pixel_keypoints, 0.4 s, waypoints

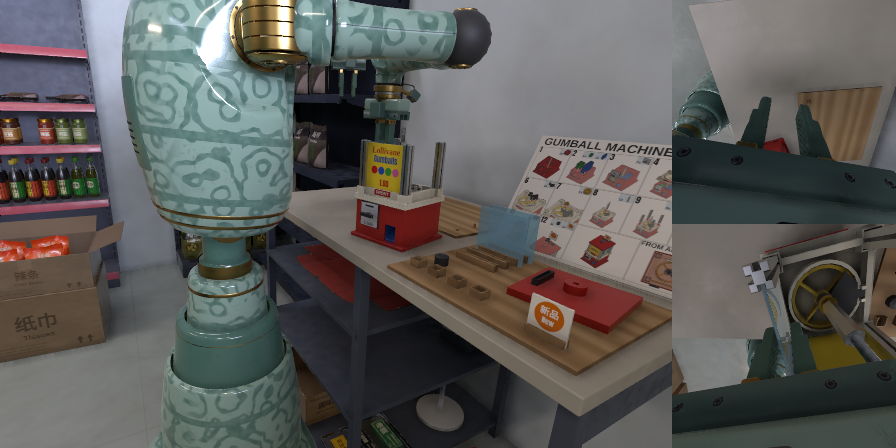R 121 -192 988, -4 96 29, 68 24 -69, 16. L 38 -447 1321, -3 96 29, 98 -2 18, 30. Base. Camera 1143, 3 -96 -29

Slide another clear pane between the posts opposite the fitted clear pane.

R558267474548344473560345475 L512247500517304500503303500 B500500500
